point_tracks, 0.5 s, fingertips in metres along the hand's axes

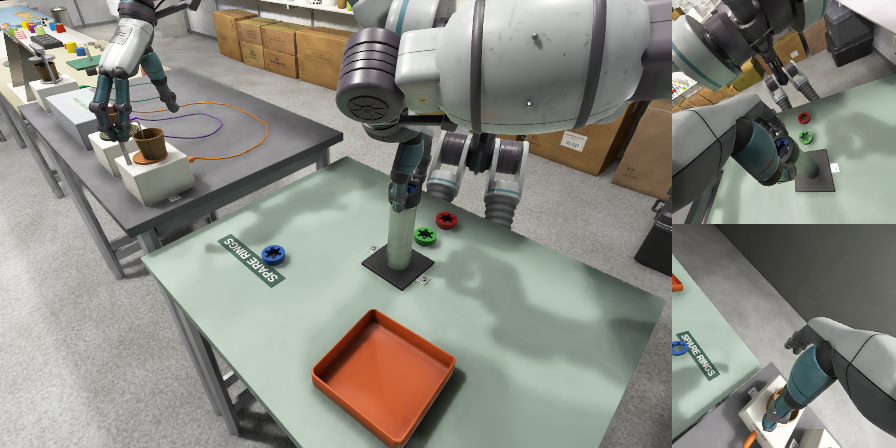R -367 -207 751, 3 79 61, -38 57 -73, 119, tips 21 -14 152, 30 130 154, 6 130 155. L 122 -57 668, 3 79 61, -44 56 -70, 49, tips 21 -23 153, 30 -93 155, 6 -93 155. Camera 544, -3 -79 -61
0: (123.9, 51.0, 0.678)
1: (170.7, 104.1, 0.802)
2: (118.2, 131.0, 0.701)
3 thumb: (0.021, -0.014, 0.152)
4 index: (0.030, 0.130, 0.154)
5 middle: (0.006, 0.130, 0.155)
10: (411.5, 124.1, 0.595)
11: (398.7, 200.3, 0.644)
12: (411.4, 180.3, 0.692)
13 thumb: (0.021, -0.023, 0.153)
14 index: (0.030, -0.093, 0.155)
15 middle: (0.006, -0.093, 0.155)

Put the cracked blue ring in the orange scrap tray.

0: (123.7, 51.2, 0.678)
1: (170.5, 104.2, 0.802)
2: (118.0, 131.2, 0.701)
10: (411.7, 123.0, 0.593)
11: (416.6, 195.9, 0.649)
12: (394.5, 182.4, 0.684)
13 thumb: (0.023, -0.035, 0.152)
14 index: (0.029, -0.083, 0.154)
15 middle: (0.006, -0.087, 0.154)
